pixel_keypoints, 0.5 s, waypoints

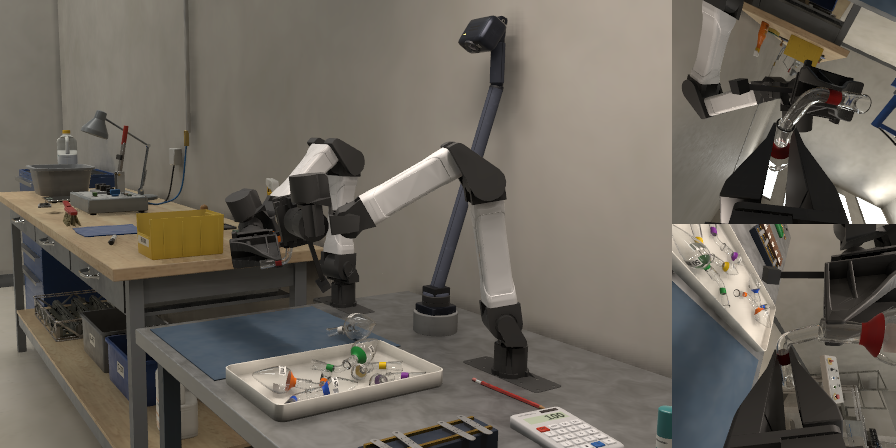R -119 77 1549, 17 38 -91, -7 -92 -40, 13. L -94 27 1541, -32 -10 94, -93 24 -29, 18. Camera 1331, 1 -99 -14

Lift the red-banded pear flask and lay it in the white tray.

R436519500451558501445543501 L470529500446520501461515499
